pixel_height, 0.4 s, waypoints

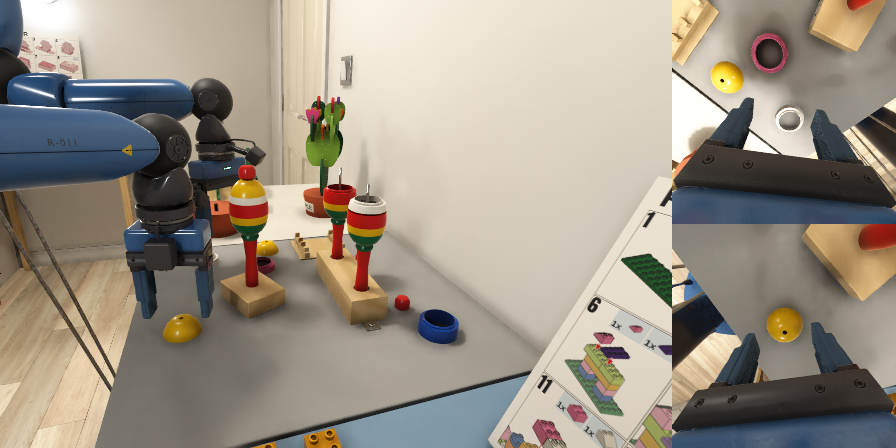R -211 296 454, 0 100 0, 100 0 9, 67. L -205 251 674, 6 100 -5, -58 -1 -82, 74. Base. Camera 339, 1 34 94, 100 -4 0

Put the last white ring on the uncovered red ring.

R177305043 L202243040505500506500 B500500500
